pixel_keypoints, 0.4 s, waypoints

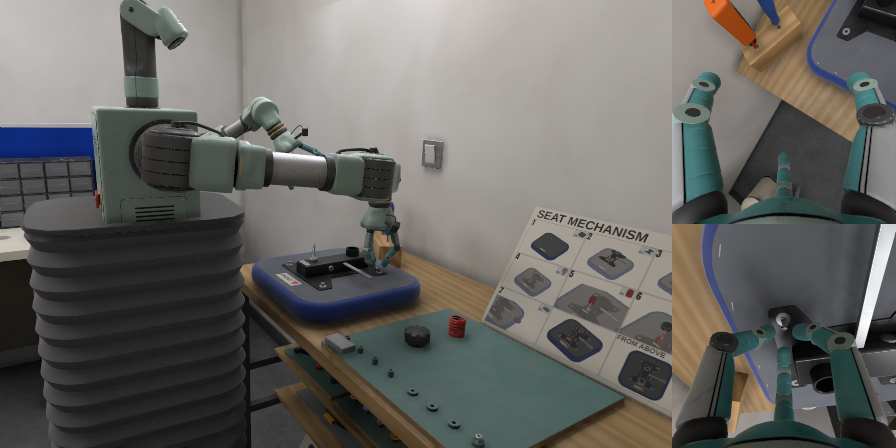R 108 98 1270, -3 97 23, -99 -7 14, 24, tips 0 -20 147, 17 10 147, -17 10 146. L -90 -154 1510, 56 81 16, -4 22 -97, 142, tips 0 82 147, 71 -41 147, -71 -41 147. Base. Camera 479, 3 -97 -24

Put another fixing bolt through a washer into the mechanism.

R542493502546558503532557502t500502500i498499500m502499500 L449379500 B500500500
